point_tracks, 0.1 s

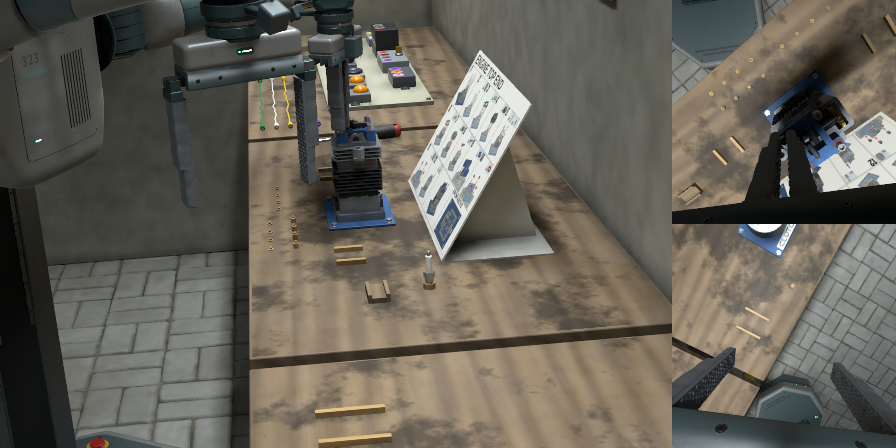R -95 -45 1203, 6 93 36, -91 20 -36, 128. L 8 -184 1976, 6 93 36, 42 -35 83, 9. Base. Camera 734, -6 -93 -36
0: (239.2, 75.3, 1.159)
1: (310.6, 169.8, 1.229)
2: (184.4, 194.7, 1.176)
10: (335.6, 56.1, 1.933)
11: (342.8, 119.3, 1.989)
12: (336.0, 123.7, 1.964)
base: (0.000, 0.000, 0.000)

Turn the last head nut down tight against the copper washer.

0: (239.1, 75.2, 1.159)
1: (310.6, 169.6, 1.230)
2: (184.5, 194.6, 1.176)
10: (335.4, 56.1, 1.933)
11: (344.0, 120.4, 1.981)
12: (334.3, 122.5, 1.972)
